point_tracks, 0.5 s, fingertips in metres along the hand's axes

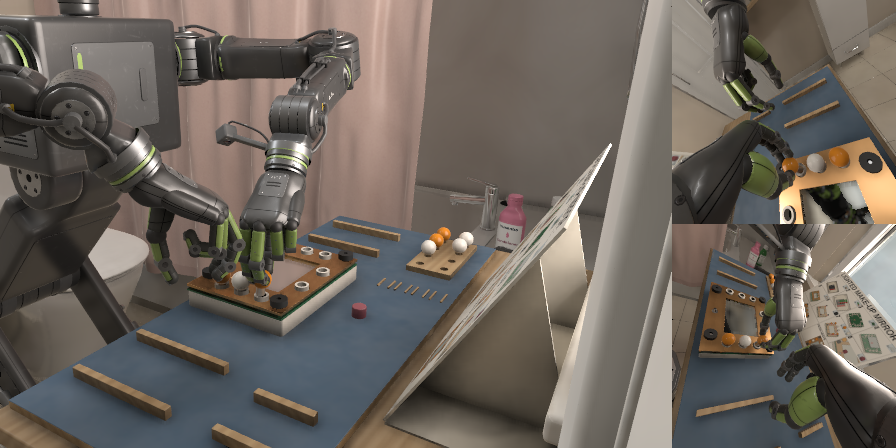R -168 54 668, -4 94 35, 91 -11 41, 37, tips 15 21 124, 24 73 125, 6 73 125, -10 40 66, -21 39 59. L -102 65 779, -3 94 33, 24 -32 92, 14, tips 14 -32 124, 24 -61 125, 6 -61 125, -10 -43 56, -22 -42 51. Base. Camera 423, 3 -94 -34
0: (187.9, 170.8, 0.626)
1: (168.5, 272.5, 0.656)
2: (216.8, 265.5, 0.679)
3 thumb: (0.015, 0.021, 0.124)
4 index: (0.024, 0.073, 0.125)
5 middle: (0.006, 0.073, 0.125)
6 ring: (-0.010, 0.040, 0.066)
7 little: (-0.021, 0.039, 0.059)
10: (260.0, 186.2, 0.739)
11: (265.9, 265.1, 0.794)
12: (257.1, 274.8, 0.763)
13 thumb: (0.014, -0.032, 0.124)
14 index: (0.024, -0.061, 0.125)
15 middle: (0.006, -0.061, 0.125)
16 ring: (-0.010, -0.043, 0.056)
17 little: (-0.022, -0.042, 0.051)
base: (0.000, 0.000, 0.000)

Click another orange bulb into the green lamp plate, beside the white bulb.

0: (188.0, 171.0, 0.626)
1: (168.4, 272.6, 0.656)
2: (217.0, 265.7, 0.679)
6 ring: (-0.010, 0.040, 0.065)
10: (246.0, 185.2, 0.744)
11: (261.2, 265.9, 0.791)
12: (256.0, 271.6, 0.772)
13 thumb: (0.018, -0.052, 0.117)
14 index: (0.022, -0.050, 0.121)
15 middle: (0.006, -0.051, 0.121)
16 ring: (-0.010, -0.044, 0.056)
17 little: (-0.021, -0.041, 0.051)
